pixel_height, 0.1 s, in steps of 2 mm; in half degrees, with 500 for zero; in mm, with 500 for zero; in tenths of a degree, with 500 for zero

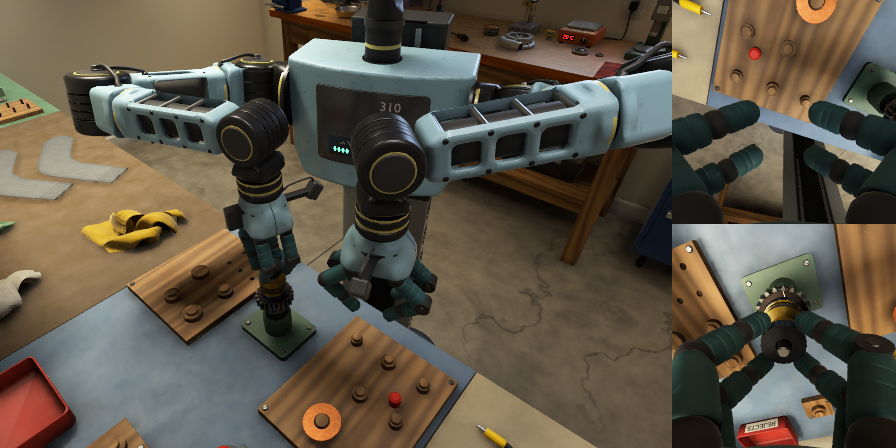R -101 452 480, 0 100 0, 51 0 -86, 17, tips 19 -17 130, 19 16 131, -19 16 130, -19 -16 130. L 49 425 371, 0 100 0, -94 0 34, 29, tips 19 23 109, 19 -23 109, -19 -23 109, -19 23 109. Base. Camera 1467, 0 61 79, 100 0 0

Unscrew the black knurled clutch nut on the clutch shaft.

R270263508500536500513t500495501i500507501m500508501r500492501 L374306521t500500500i500500501m500500501r500500501 B500500500
